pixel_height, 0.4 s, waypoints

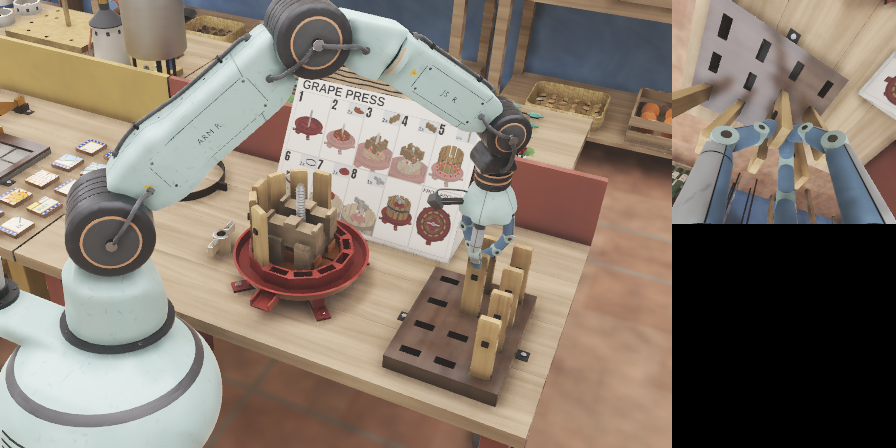R 263 791 1030, 0 100 0, 44 0 90, 7, tips 0 -17 146, 5 7 143, -6 7 143. Base. Camera 946, 1 58 82, 100 -2 0

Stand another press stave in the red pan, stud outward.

R445239190500500500493t500522488i486483487m513485489 B500500500
